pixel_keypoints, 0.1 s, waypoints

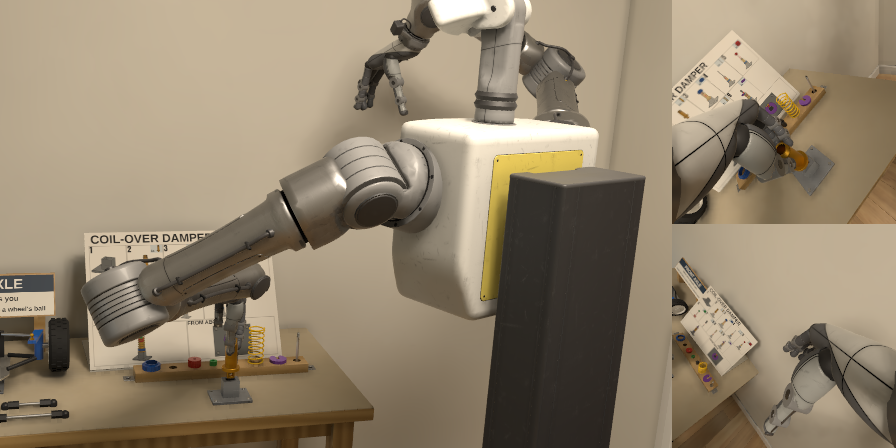R 92 -245 1869, -6 98 21, -65 -20 74, 104, tips 9 -10 133, 25 112 135, 7 113 135, -11 113 131. L -206 239 1774, -7 97 21, -3 21 -98, 17, tips 16 -34 134, 26 -67 135, 7 -67 135, -11 -47 60. Base. Camera 734, 6 -98 -21

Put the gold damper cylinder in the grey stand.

R547236500t500500500 L398596501395685505397680497t500490497i499504499m500504498r500501500 B501500500
